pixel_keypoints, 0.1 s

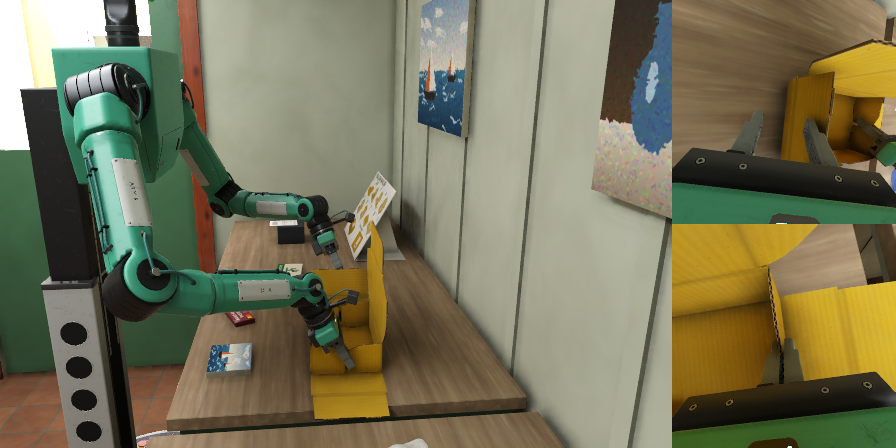R 31 317 1210, 50 82 27, 7 27 -96, 2. L 16 143 1482, 40 90 -14, -2 -15 -99, 50. Base. Camera 668, -1 -96 -27

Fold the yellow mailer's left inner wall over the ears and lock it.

R486643499512701497513706503 L490525473507584469507586476 B500500500
